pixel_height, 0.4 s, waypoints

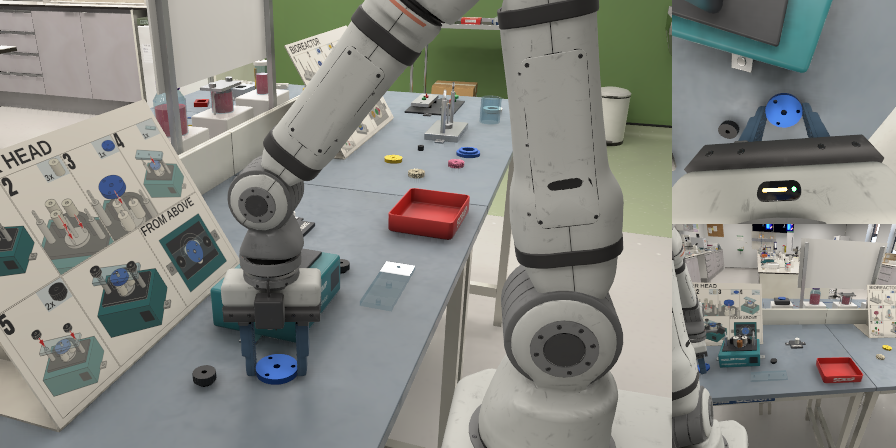R -77 471 668, 0 100 1, 100 0 -1, 51. Camera 484, 0 39 92, 100 1 0

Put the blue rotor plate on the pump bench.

R276363013500500500517
